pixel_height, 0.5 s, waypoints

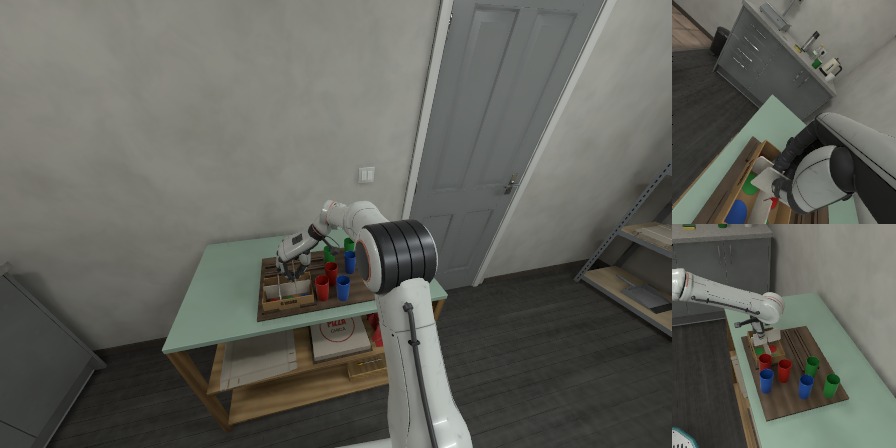R -156 614 608, -9 99 9, -97 -7 -22, 0, tips 21 56 176, 33 75 177, 8 76 177, -14 61 80, -31 60 73. Camera 770, 0 54 84, 100 0 0

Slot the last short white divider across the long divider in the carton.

R294279131499499502500t501514495i498492497m500495498r500500500l501500500
